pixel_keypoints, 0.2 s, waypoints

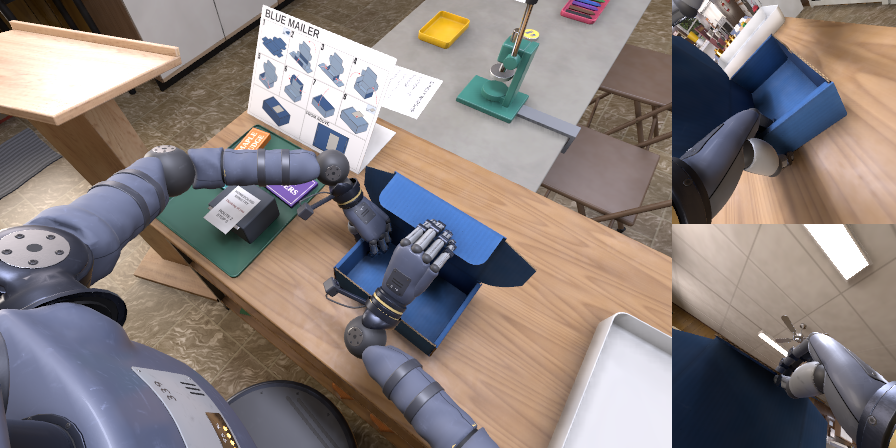R 169 9 656, 66 -60 46, 2 -60 -80, 0, tips 16 40 124, 20 53 125, 4 54 126, -12 53 122, -27 56 108. L 70 54 878, 6 51 86, -73 -56 39, 10, tips 15 -39 124, 21 -63 125, 4 -65 125, -12 -62 121, -27 -64 109. Base. Camera 794, -4 -53 -85

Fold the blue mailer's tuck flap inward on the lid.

R556572509593513513596502514t502522491i500488495m500490496r500497499l500500500 L529495507522527508534541505t500499500i500497501r501500500l500499500 B500500500
